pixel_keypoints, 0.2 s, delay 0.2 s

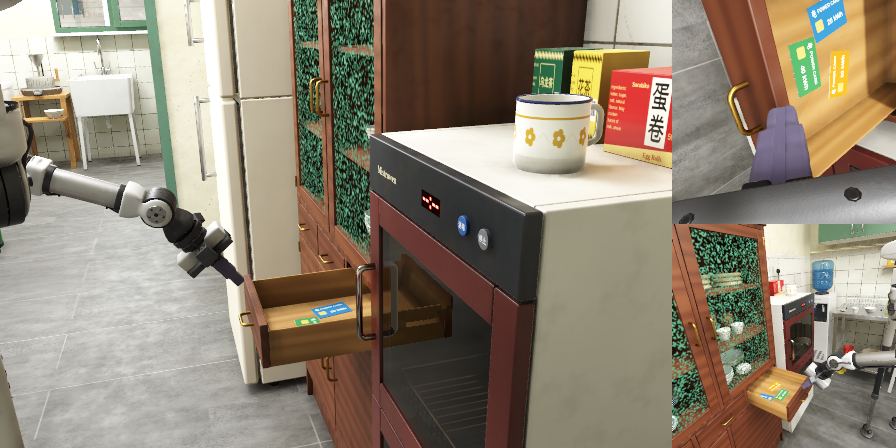R -210 116 1276, 62 66 41, 73 -68 -1, 0. Camera 641, -3 -95 -32

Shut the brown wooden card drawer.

R362564510398622510407610509
